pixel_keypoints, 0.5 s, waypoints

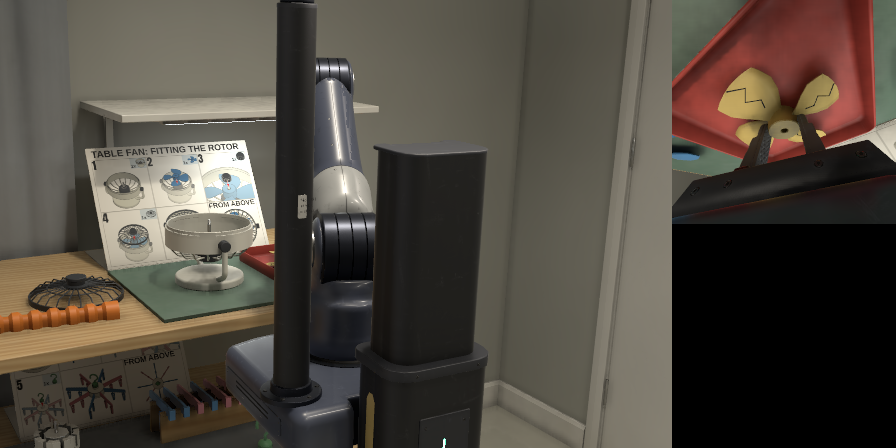R -93 69 1979, -13 78 61, -97 3 -24, 40. Base. Camera 1416, 3 -97 -24

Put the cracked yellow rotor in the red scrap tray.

R466484500476542501445544499 B500500500
